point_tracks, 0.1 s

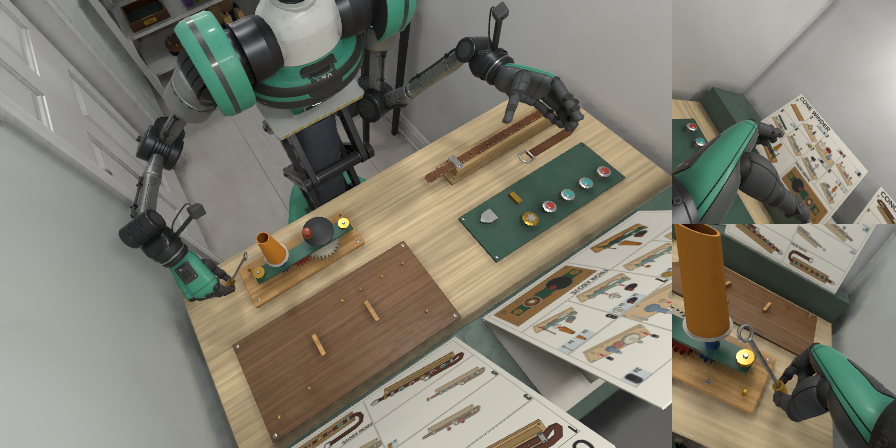R -251 137 758, 28 28 92, 50 77 -39, 2, tips 15 36 124, 16 60 125, 7 45 63, -11 43 56, -22 42 51. L 381 -198 601, -10 93 -36, -99 -5 15, 96, tips 15 12 123, 21 -106 124, 4 -106 125, -13 -107 122, -28 -104 102. Base. Camera 770, -9 -41 -91
0: (192.4, 274.3, 0.648)
1: (225.9, 277.5, 0.763)
2: (229.4, 285.4, 0.754)
3: (0.015, 0.036, 0.124)
4: (0.016, 0.060, 0.125)
5: (0.007, 0.045, 0.063)
6: (-0.011, 0.043, 0.056)
7: (-0.022, 0.042, 0.051)
10: (532.4, 67.7, 0.645)
11: (507.0, 116.6, 0.610)
12: (574.8, 116.3, 0.592)
13: (0.015, 0.012, 0.123)
14: (0.021, -0.106, 0.124)
15: (0.004, -0.106, 0.125)
16: (-0.013, -0.107, 0.122)
17: (-0.028, -0.104, 0.102)
base: (0.000, 0.000, 0.000)

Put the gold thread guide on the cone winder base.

0: (189.6, 273.5, 0.652)
1: (228.2, 275.2, 0.763)
2: (230.8, 282.6, 0.755)
3: (0.018, 0.069, 0.107)
4: (0.023, 0.026, 0.107)
5: (0.007, 0.044, 0.063)
6: (-0.011, 0.043, 0.055)
7: (-0.022, 0.041, 0.051)
